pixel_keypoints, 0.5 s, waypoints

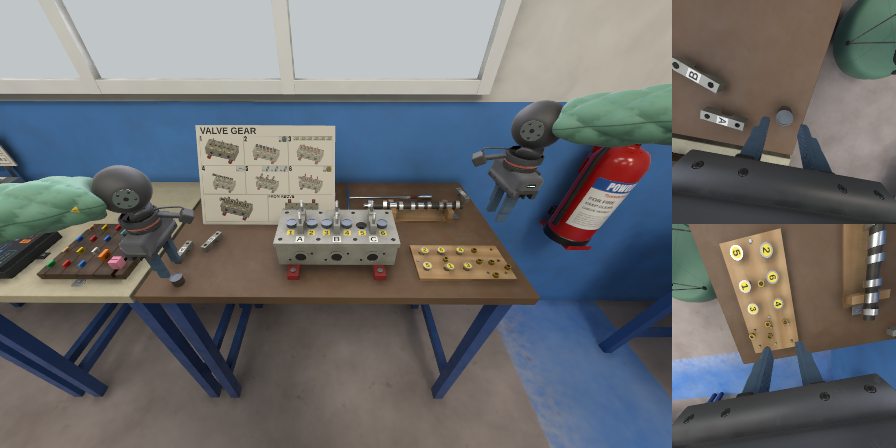R 392 -30 635, 0 77 64, -3 -64 77, 32. L -394 97 614, 0 77 64, 0 64 -77, 40. Base. Head 0 39. Camera 533, 0 -77 -64

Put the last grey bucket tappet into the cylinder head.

R680414500664490500653471500 L319522545 B500500500
